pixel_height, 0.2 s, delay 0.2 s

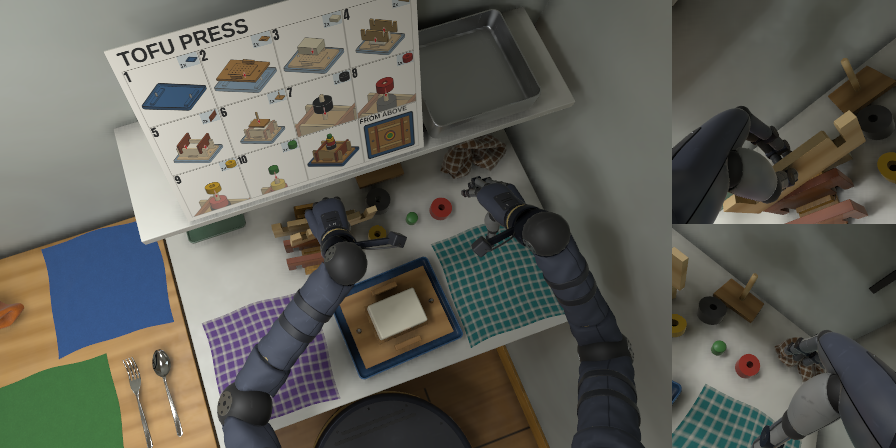R 303 1005 328, 0 100 0, -33 0 94, 96, tips 15 -12 123, 21 106 124, 4 106 125, -13 107 122, -28 104 102. L 4 1026 319, -3 99 12, 27 12 -96, 6, tips 14 -36 124, 20 -57 126, 4 -56 124, -10 -43 56, -22 -42 51. Base. Camera 1180, 1 96 30, 100 -1 0

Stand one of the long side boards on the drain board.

R478216175500500500500 L352245154494493499494t503469486i500519492m501512494r500500500l501501501
